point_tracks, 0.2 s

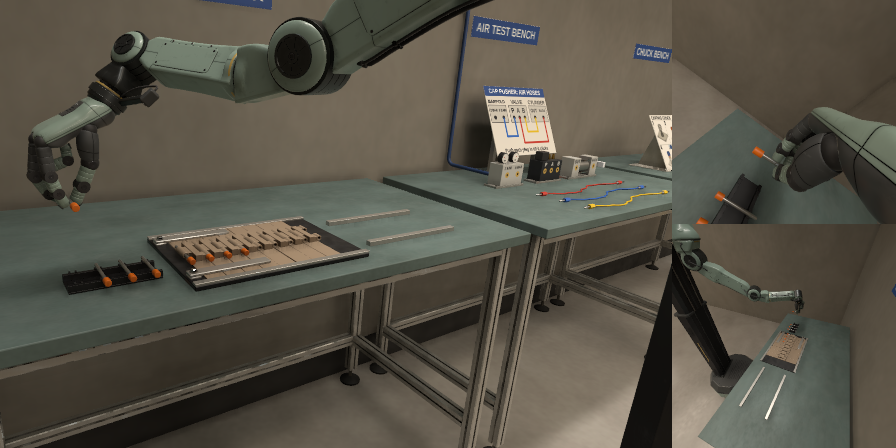R -446 -47 852, -10 96 28, -80 9 -59, 2, tips 19 45 149, 31 65 151, 8 66 150, -13 51 68. Camera 403, 7 -95 -30
0: (63.1, 121.8, 0.819)
1: (73.9, 194.4, 0.858)
2: (59.5, 195.1, 0.846)
3: (0.019, 0.045, 0.149)
4: (0.031, 0.065, 0.151)
5: (0.008, 0.066, 0.150)
6: (-0.013, 0.051, 0.068)

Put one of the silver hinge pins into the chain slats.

0: (87.0, 127.6, 0.837)
1: (96.3, 198.6, 0.875)
2: (83.5, 199.3, 0.863)
3: (0.021, 0.056, 0.145)
4: (0.029, 0.059, 0.148)
5: (0.007, 0.062, 0.148)
